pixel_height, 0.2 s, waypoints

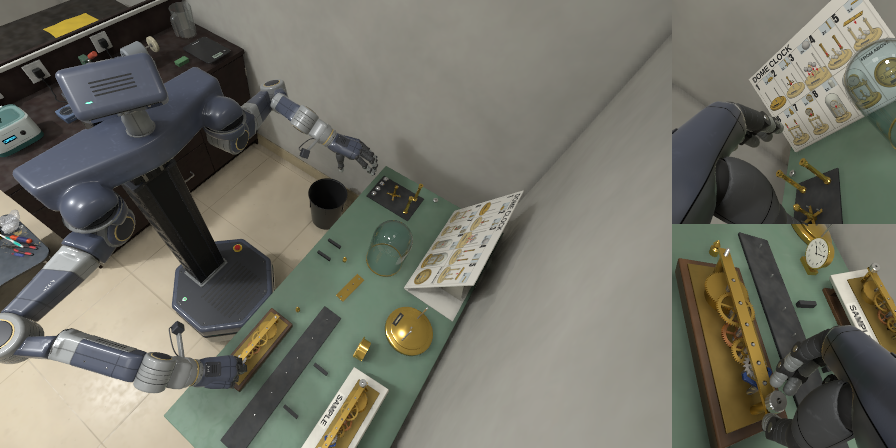R -230 1017 149, 0 100 0, 98 0 17, 24, tips 15 27 124, 24 66 125, 6 66 125, -10 40 66, -22 39 60. L 125 850 748, 40 91 -4, -85 39 36, 96, tips 15 12 123, 21 -106 124, 4 -106 125, -13 -107 122, -28 -104 102. Base. Camera 1108, 6 85 53, 100 -7 0

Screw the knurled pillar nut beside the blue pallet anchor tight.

R228369091499408500499t500500500i500499500m500500500r500500500l500500500 L356169258 B500500500
